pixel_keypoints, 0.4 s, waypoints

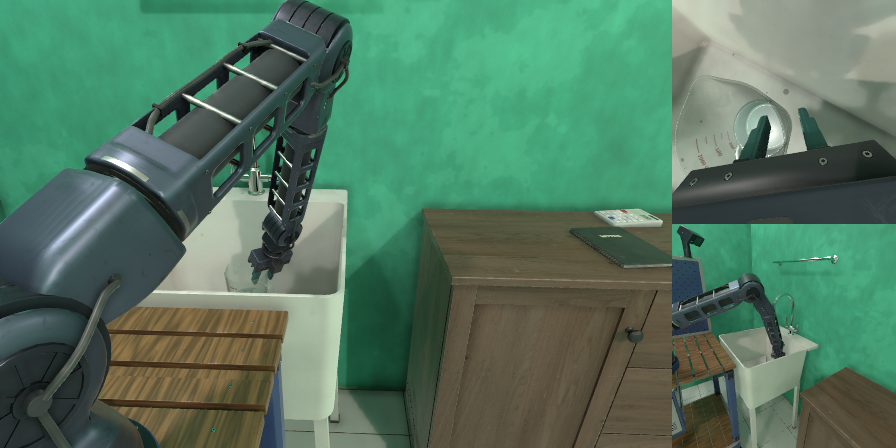R -216 156 1164, -35 67 65, 77 -19 61, 40. Camera 720, 1 -91 -41

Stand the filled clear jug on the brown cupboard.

R436540500423579511429577490
